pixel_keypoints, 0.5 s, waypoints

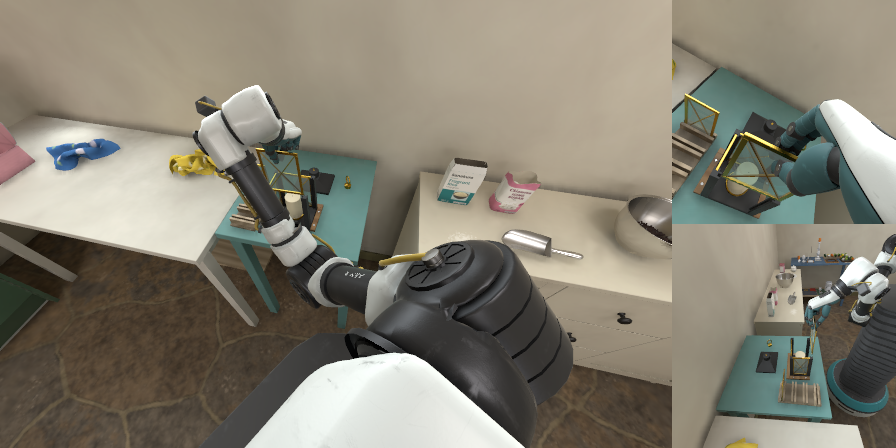R -147 -166 624, -14 50 86, 24 -82 52, 0, tips 15 40 123, 23 52 125, 6 53 124, -10 43 56, -22 42 51. Base. Head -47 51. Camera 674, 1 -62 -79

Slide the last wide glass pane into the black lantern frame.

R438345518439408516442400515t509548465i493473484m498477483r500500500l501500501 B500500500
